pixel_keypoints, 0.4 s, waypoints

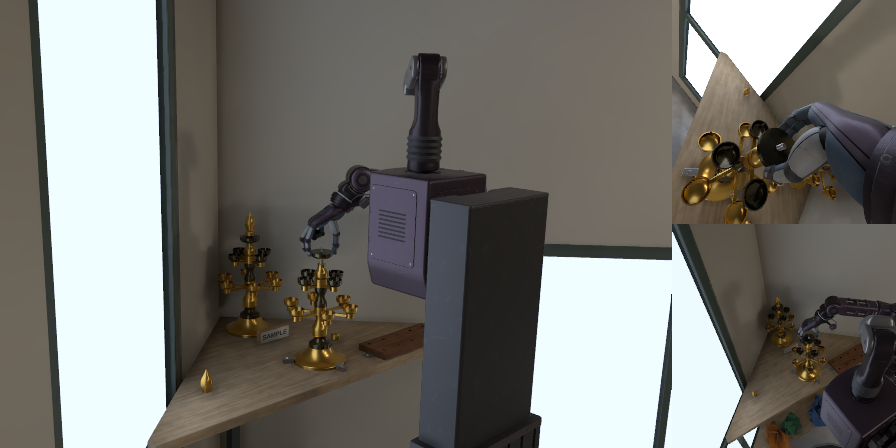R -36 66 1761, -2 98 21, -97 3 -23, 49, tips 12 8 104, 20 70 106, 5 69 105, -9 36 47, -18 35 43. Base. Camera 704, 2 -98 -20

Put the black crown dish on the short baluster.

R485477502495547501474548503t500502500i500500500m500499500r500500500l501499501 B500500500
